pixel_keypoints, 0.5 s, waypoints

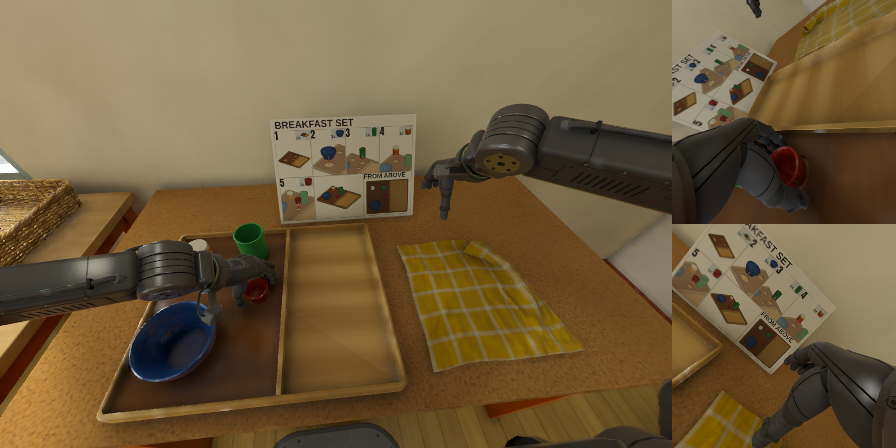R 207 -53 514, 0 70 71, -10 -71 70, 81, tips 13 -10 103, 18 89 104, 3 90 105, -11 90 102, -24 88 86. L -165 142 515, 0 70 71, -64 55 -54, 62, tips 13 -3 105, 17 -76 106, 3 -78 105, -10 -75 102, -23 -76 91. Base. Camera 505, 0 -70 -71

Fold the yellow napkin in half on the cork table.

R616382501 L402531445399609453437569455t500503500i500498500m500499500r500497500l500497499 B500500500
